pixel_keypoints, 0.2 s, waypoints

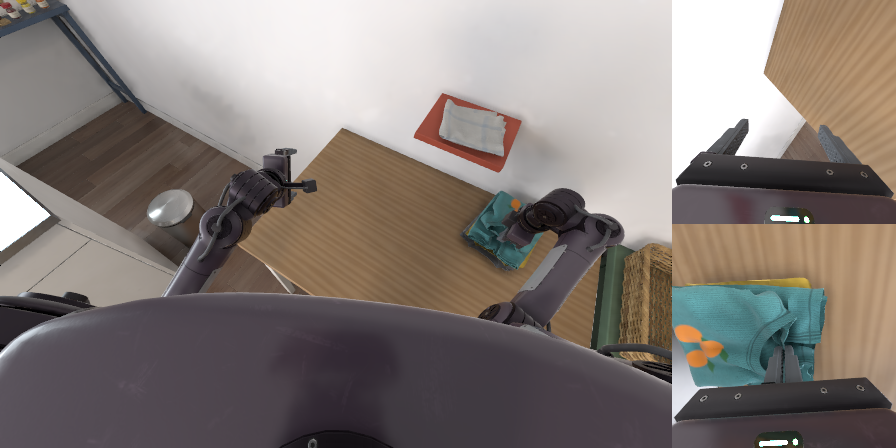R 502 38 710, 9 36 93, -61 76 -23, 3. L -115 -132 617, 16 -37 92, -6 92 38, 100. Base. Camera 722, 0 -47 -88

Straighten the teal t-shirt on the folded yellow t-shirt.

R692497494667513496662525493 L437438500 B500500500
